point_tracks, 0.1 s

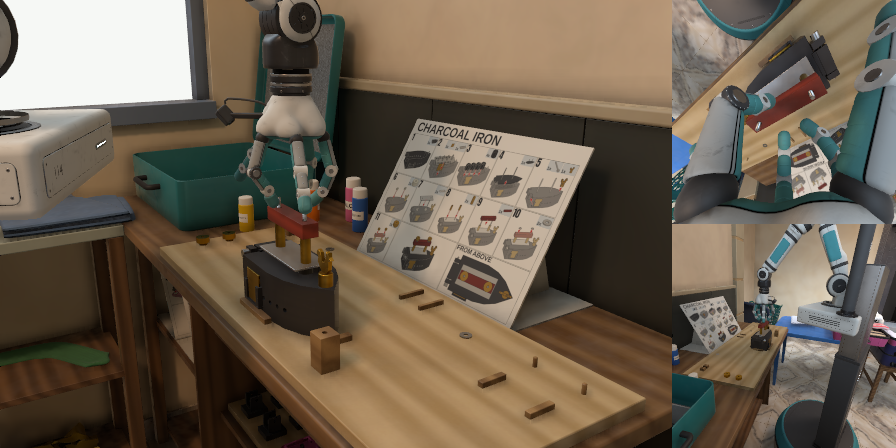R -65 -42 935, -1 96 28, 86 -13 49, 44, tips 0 -30 147, 112 -37 129, 18 24 146, -18 25 147, -111 -36 131. Base. Camera 428, -1 -96 -29
0: (290.4, 113.7, 0.902)
1: (271.8, 197.3, 0.920)
2: (310.3, 192.6, 0.951)
3: (0.000, -0.030, 0.147)
4: (0.112, -0.037, 0.129)
5: (0.018, 0.024, 0.146)
6: (-0.018, 0.025, 0.147)
7: (-0.111, -0.036, 0.131)
base: (0.000, 0.000, 0.000)

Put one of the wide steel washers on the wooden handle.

0: (290.2, 113.7, 0.902)
1: (263.6, 198.3, 0.914)
2: (317.5, 191.7, 0.957)
3: (0.000, -0.047, 0.152)
4: (0.112, -0.036, 0.129)
5: (0.028, 0.038, 0.151)
6: (-0.028, 0.039, 0.151)
7: (-0.113, -0.037, 0.129)
